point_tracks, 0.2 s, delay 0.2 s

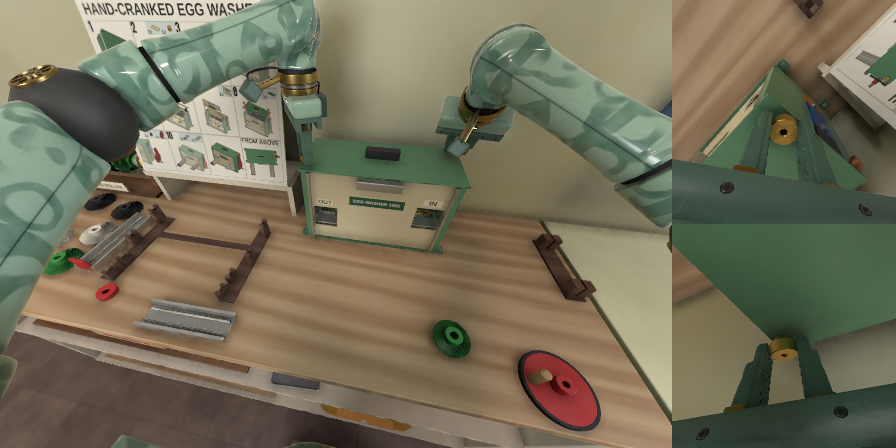R 266 -170 494, 21 19 96, -93 -25 26, 25. L -63 -145 474, 0 71 71, -33 -67 67, 24. Base. Head 11 45. Camera 455, 0 -71 -71
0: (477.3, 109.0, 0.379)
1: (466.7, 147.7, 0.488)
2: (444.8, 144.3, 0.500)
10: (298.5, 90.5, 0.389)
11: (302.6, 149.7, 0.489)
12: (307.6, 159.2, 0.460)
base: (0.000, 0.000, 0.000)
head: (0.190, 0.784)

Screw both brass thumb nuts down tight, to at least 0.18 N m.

0: (445.6, 103.0, 0.406)
1: (460.6, 149.2, 0.485)
2: (448.2, 142.6, 0.508)
10: (298.5, 91.0, 0.390)
11: (309.1, 150.8, 0.487)
12: (300.5, 158.7, 0.462)
base: (0.000, 0.000, -0.001)
